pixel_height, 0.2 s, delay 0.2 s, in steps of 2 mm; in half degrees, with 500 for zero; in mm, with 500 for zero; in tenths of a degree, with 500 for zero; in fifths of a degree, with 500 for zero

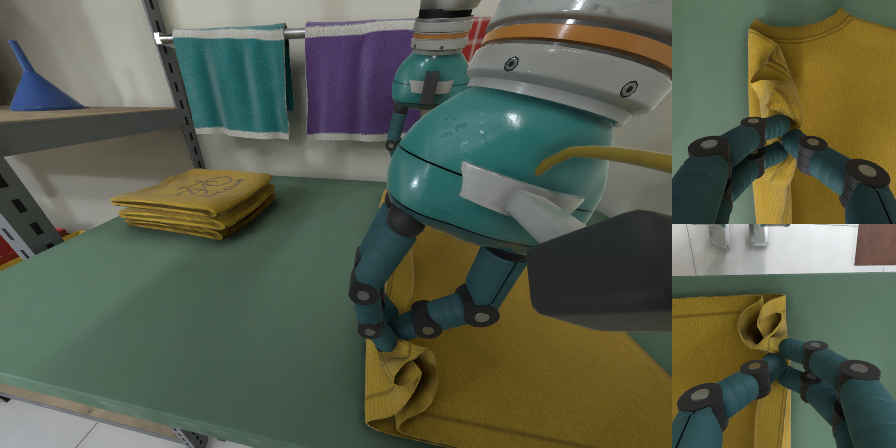R 43 146 109, -25 97 4, -96 -25 14, 0, tips 0 -7 145, 12 4 147, -12 1 146. L 123 100 364, 5 97 25, 95 3 -31, 0, tips 0 7 145, 12 -4 147, -12 -4 146. Base. Head 10 30. Camera 1064, 0 50 87, 100 0 0

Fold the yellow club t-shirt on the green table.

R400322458497501480500t500522487i500482490m500485492 L419169478503504501501t500478488i500518490m500517491
